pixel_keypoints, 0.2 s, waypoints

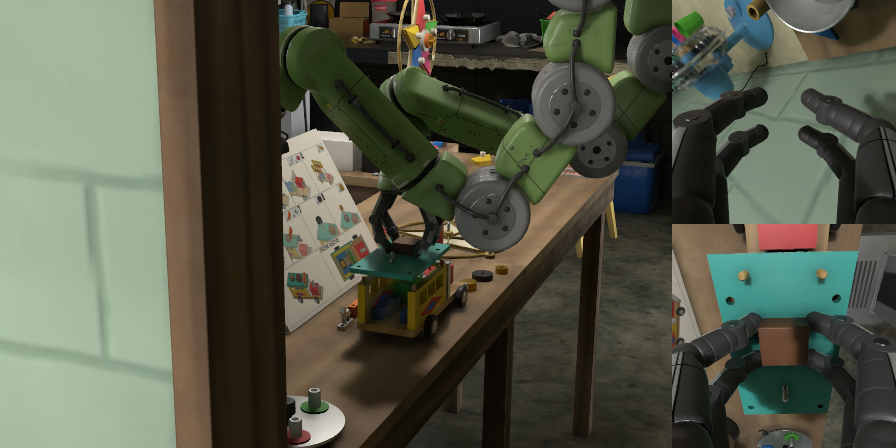R 119 33 1848, 1 96 27, 91 11 -40, 34, tips 19 -25 146, 18 25 146, -18 25 146, -18 -25 146. L -209 -48 1485, -70 66 28, 40 68 -61, 27, tips 18 21 146, 18 -22 147, -18 -22 147, -18 21 147. Base. Camera 677, -1 -96 -27

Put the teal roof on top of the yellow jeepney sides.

R574428502563529501584534504t500524490i500467486m500467485r500533486 L405357500351465499339428501t500500500i500500500m500501500r500501500 B499501500
